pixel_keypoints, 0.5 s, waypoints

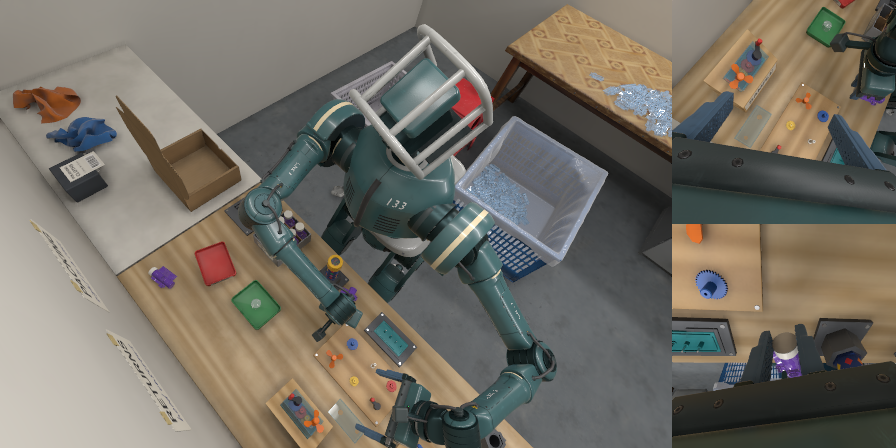R 15 260 1032, 2 28 96, -87 -46 15, 26. L 81 389 772, -69 8 72, 42 -77 48, 110. Base. Camera 1098, 11 -48 -87

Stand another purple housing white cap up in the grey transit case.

R497613465496629464488630455 L581786500
